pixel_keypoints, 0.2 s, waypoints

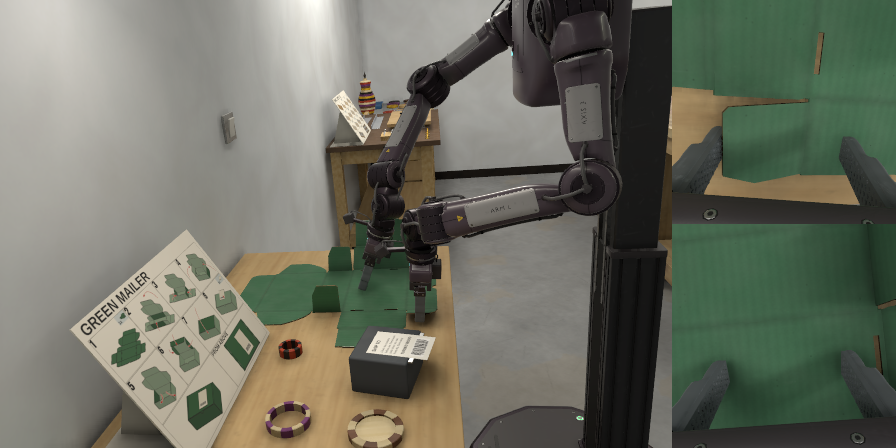R 77 141 1461, -25 89 37, 16 -34 93, 87. L 192 182 1265, 5 89 46, 14 -46 88, 88. Base. Camera 639, -11 -94 -33

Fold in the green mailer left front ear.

R542525504528599502532571506 L582534504581582504581623505 B500500500
